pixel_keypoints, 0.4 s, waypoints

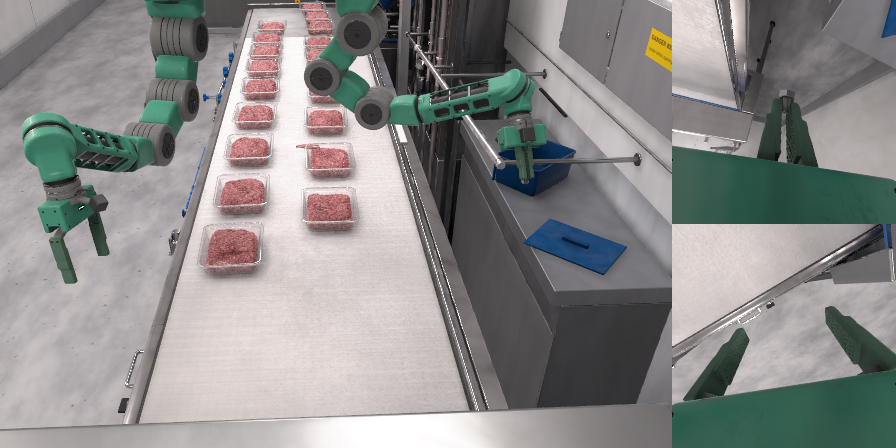R -479 74 1189, 12 92 38, -19 40 -90, 104. L 489 -111 1582, 11 99 -9, 99 -9 14, 8. Base. Camera 2000, 0 -84 -54

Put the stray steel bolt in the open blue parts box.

R234470501269535500233579500 L683366500692433500685435501 B391538549
